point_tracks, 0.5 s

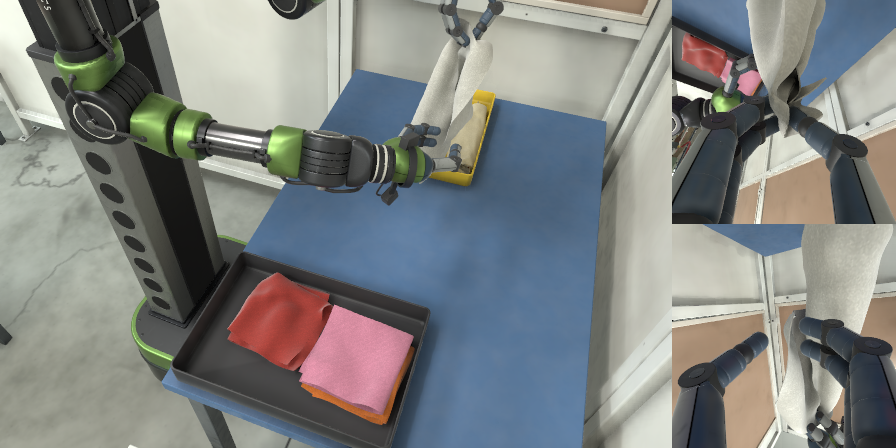R 182 -138 920, 66 -34 67, -72 -52 45, 28, tips 0 -23 146, 12 22 146, -12 22 146. L 209 -300 849, 1 91 42, 100 -4 5, 0, tips 0 9 147, 12 -8 148, -12 -7 149. Base. Camera 892, 0 -66 -75
0: (400.7, 161.3, 0.840)
1: (453.0, 149.1, 0.909)
2: (430.2, 136.4, 0.931)
3: (0.000, -0.023, 0.146)
4: (0.012, 0.022, 0.146)
5: (-0.012, 0.022, 0.146)
10: (474.7, -52.1, 0.798)
11: (473.6, 33.0, 0.850)
12: (461.1, 33.3, 0.848)
13: (0.000, 0.009, 0.147)
14: (0.012, -0.008, 0.148)
15: (-0.012, -0.007, 0.149)
base: (0.000, 0.000, 0.000)

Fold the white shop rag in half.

0: (412.9, 154.5, 0.863)
1: (465.4, 140.7, 0.926)
2: (442.9, 128.0, 0.949)
4: (0.012, 0.022, 0.147)
5: (-0.012, 0.023, 0.146)
10: (474.7, -52.2, 0.798)
11: (473.6, 32.9, 0.850)
12: (461.1, 33.2, 0.848)
13: (0.000, -0.018, 0.132)
14: (0.012, 0.013, 0.138)
15: (-0.012, 0.016, 0.137)
